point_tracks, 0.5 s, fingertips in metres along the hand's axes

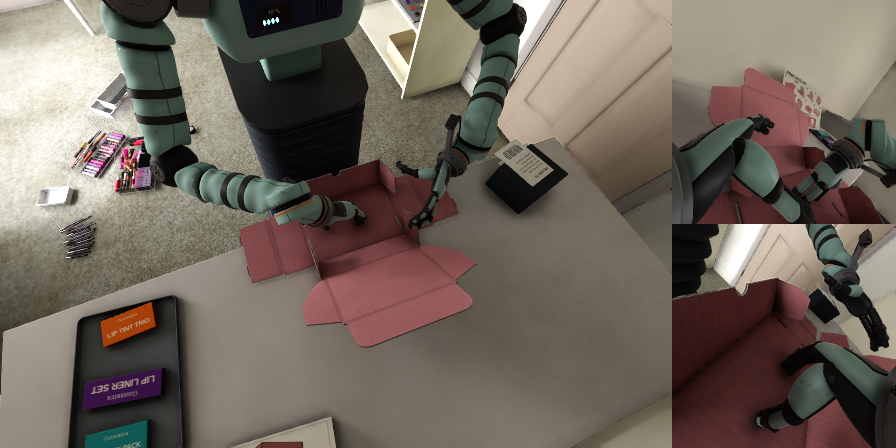R 14 -1 720, 1 41 91, 96 -25 10, 62, tips 13 2 104, 18 77 105, 3 76 105. L 133 -63 632, -96 19 19, -10 -90 41, 81, tips 12 32 89, 18 -110 90, 3 -110 91. Base. Camera 1473, 0 -40 -91
0: (341.2, 198.0, 0.611)
1: (324.1, 226.8, 0.716)
2: (357.3, 218.3, 0.724)
3 thumb: (0.013, 0.002, 0.104)
4 index: (0.018, 0.077, 0.105)
5 middle: (0.003, 0.076, 0.105)
10: (459.2, 179.7, 0.609)
11: (394.7, 172.2, 0.653)
12: (403.7, 214.1, 0.611)
13 thumb: (0.012, 0.032, 0.089)
14 index: (0.018, -0.110, 0.090)
15 middle: (0.003, -0.110, 0.091)
base: (0.000, 0.000, 0.000)

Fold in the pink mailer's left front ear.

0: (341.1, 201.0, 0.621)
1: (322.1, 229.1, 0.726)
2: (357.8, 220.0, 0.736)
3 thumb: (0.013, 0.000, 0.104)
5 middle: (0.003, 0.085, 0.106)
10: (451.5, 187.0, 0.649)
11: (390.2, 180.4, 0.659)
12: (405.4, 223.0, 0.628)
13 thumb: (0.013, 0.031, 0.089)
15 middle: (0.003, -0.111, 0.091)
